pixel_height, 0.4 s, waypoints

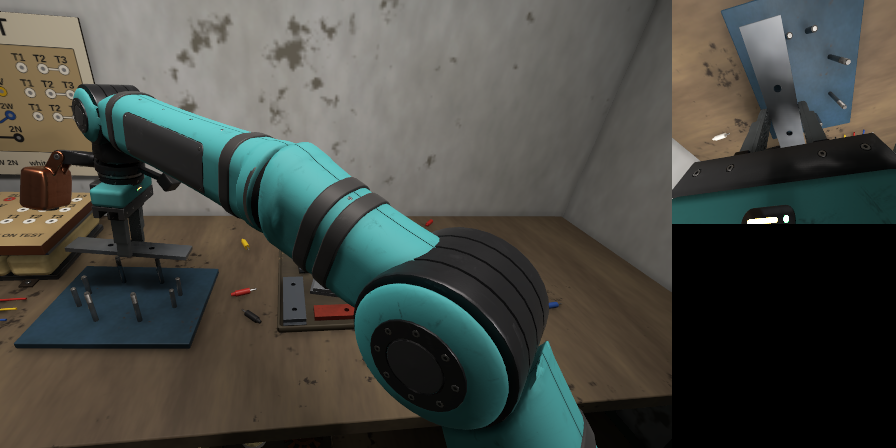R -341 357 529, -6 100 -5, 6 -5 -100, 40. Camera 465, 3 48 87, 100 -7 0

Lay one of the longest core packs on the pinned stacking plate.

R135247095500500500490
